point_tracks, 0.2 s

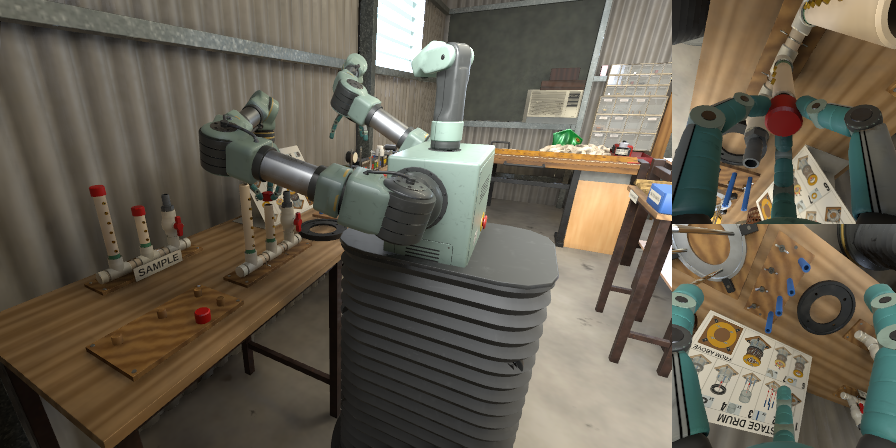R 66 -342 1299, 0 94 35, -49 31 -82, 142, tips 0 -82 147, 71 41 147, -71 41 147. L -199 -85 983, -1 94 35, -88 16 -45, 26, tips 0 21 146, 18 -11 145, -18 -11 146. Base. Camera 482, 0 -94 -35
0: (352.6, 101.3, 1.257)
1: (360.9, 132.5, 1.366)
2: (342.2, 136.4, 1.233)
3: (0.000, -0.082, 0.147)
4: (0.071, 0.041, 0.147)
5: (-0.071, 0.041, 0.147)
10: (263.8, 152.2, 0.941)
11: (258.9, 194.7, 0.972)
12: (274.3, 192.8, 0.993)
13: (0.000, 0.021, 0.146)
14: (0.018, -0.011, 0.145)
15: (-0.018, -0.011, 0.146)
base: (0.000, 0.000, 0.000)

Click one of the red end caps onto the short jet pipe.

10: (264.3, 157.6, 0.945)
11: (261.5, 199.4, 0.980)
12: (272.0, 198.1, 0.994)
13: (0.000, 0.003, 0.138)
14: (-0.004, 0.002, 0.133)
15: (0.004, 0.002, 0.133)
